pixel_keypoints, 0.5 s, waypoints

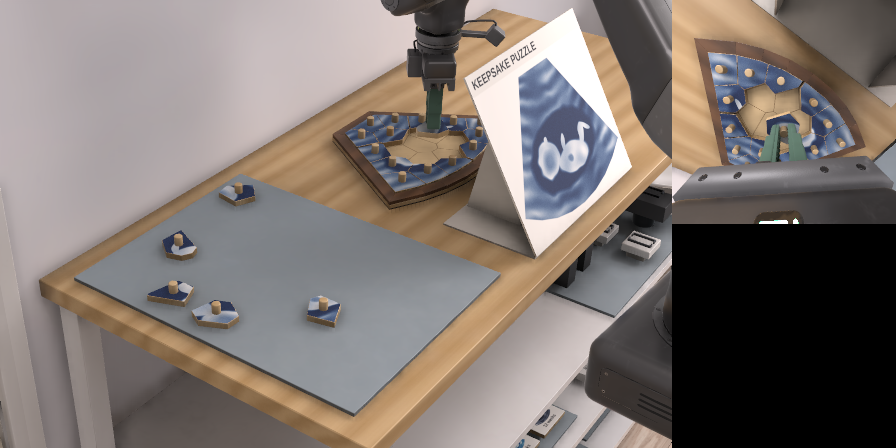R 153 -166 1769, -1 85 53, 2 53 -85, 10. Base. Camera 874, 1 -85 -53

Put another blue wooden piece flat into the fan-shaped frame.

R619234521613333518615342523 B500500500
